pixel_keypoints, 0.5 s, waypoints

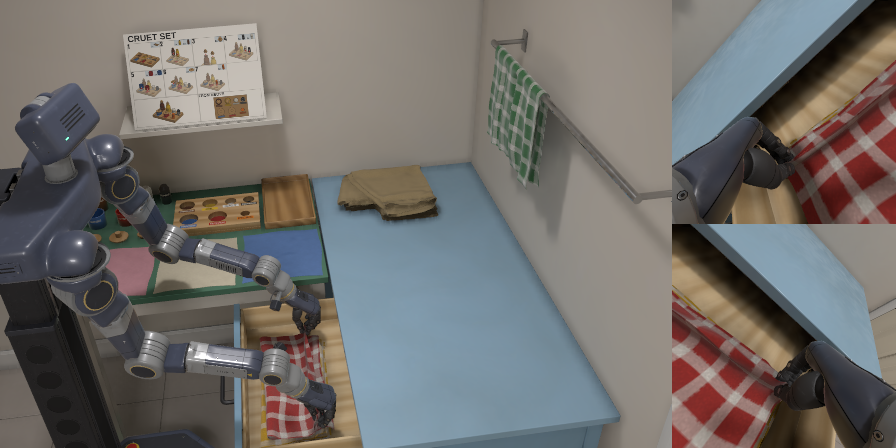R -44 488 1763, -4 83 56, 98 -9 20, 0, tips 15 39 125, 22 50 126, 5 50 125, -12 47 121, -28 48 109. L -87 310 2025, -4 82 57, -100 -1 -6, 0, tips 15 -36 125, 21 -50 126, 5 -51 125, -12 -47 122, -27 -49 109. Base. Camera 2117, -4 -82 -57

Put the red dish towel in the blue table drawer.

R497743511491792510499790510t505538479i496477488m500489494r500500500 L483618509478665508485664509t506461479i497523488m500511494r500500500l499499500 B500500500
